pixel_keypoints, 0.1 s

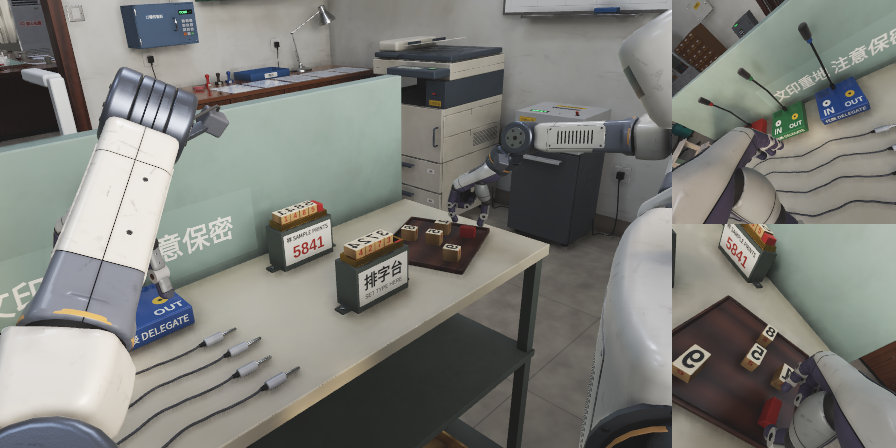R 304 -12 1206, 6 92 40, -86 -15 48, 27, tips 15 18 124, 15 76 126, 6 44 74, -10 40 66, -21 39 60. L -240 62 603, 6 92 40, 87 15 -47, 96, tips 15 12 123, 21 -106 124, 4 -106 125, -13 -107 122, -28 -104 102. Camera 1295, -5 -92 -40

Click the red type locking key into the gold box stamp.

R632428506638503507621499504t500500500i500500500m500500500r500500500l500500500 L269432500
